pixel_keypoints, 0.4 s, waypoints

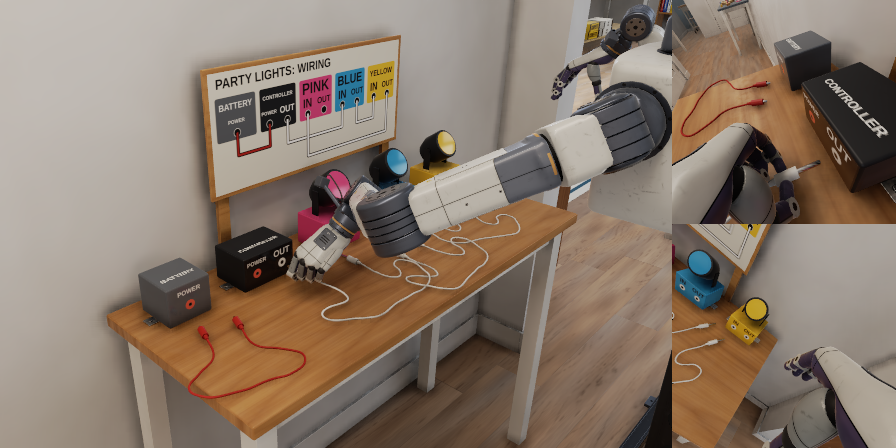R 612 -317 1639, -1 90 43, -75 -29 60, 96, tips 15 -12 123, 21 106 124, 4 106 125, -13 107 122, -28 104 102. L -71 114 1382, -26 72 64, 66 -35 66, 3, tips 18 -33 106, 19 -57 107, 6 -45 63, -10 -42 56, -22 -42 51. Base. Camera 1519, 1 -90 -43

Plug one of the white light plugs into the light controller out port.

R747241500 L475516505465573503459577506t500497498i501507497m500501500r500500500l500500500 B500500500
